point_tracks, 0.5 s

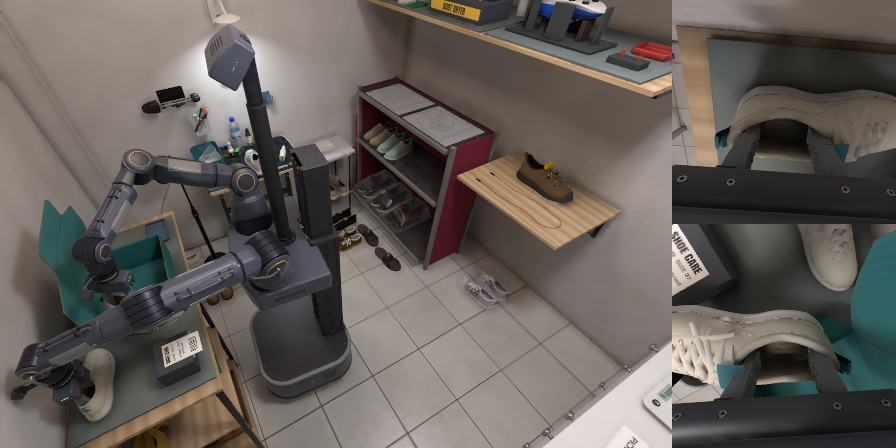R -666 241 1054, -5 76 65, -99 3 -10, 50. L -724 493 986, 3 70 71, -47 -62 63, 50. Base. Camera 1094, -4 -71 -70
0: (106.1, 274.9, 0.976)
1: (133.2, 299.6, 1.058)
2: (109.3, 300.8, 1.051)
10: (61.8, 376.3, 0.901)
11: (86.7, 381.0, 1.008)
12: (86.7, 403.4, 0.964)
base: (0.000, 0.000, 0.000)

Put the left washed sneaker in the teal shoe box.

0: (103.9, 241.2, 1.028)
1: (128.9, 271.5, 1.095)
2: (111.7, 262.8, 1.121)
10: (62.0, 375.9, 0.902)
11: (87.0, 379.2, 1.013)
12: (86.9, 405.4, 0.961)
